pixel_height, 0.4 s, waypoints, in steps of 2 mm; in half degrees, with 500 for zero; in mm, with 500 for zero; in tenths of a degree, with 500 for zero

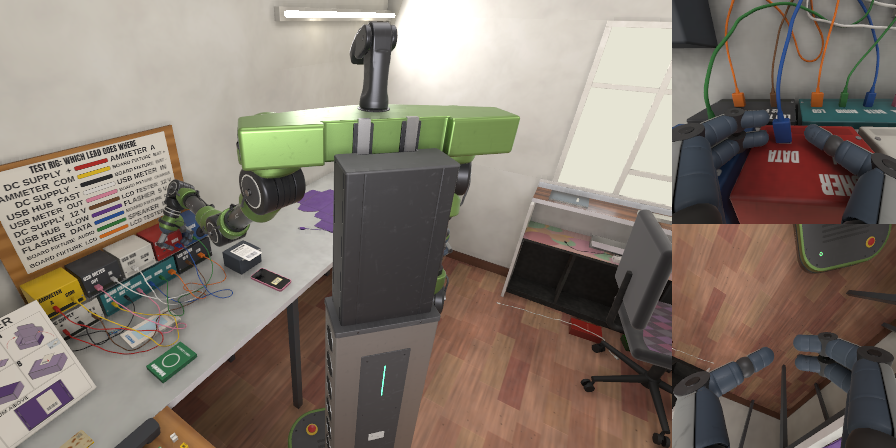R 393 827 1149, 0 100 0, -99 0 -12, 19, tips 0 -19 130, 12 18 130, -12 18 130. L -613 817 1201, 3 100 6, -65 7 -76, 34, tips 0 29 129, 12 -22 131, -12 -22 130. Base. Camera 1757, 1 50 86, 100 -2 0

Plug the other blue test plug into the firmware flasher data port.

R432259465500500500501t500500500i500500500m500500500 L178247468500501500491t500494500i500503500m500503500 B500500500
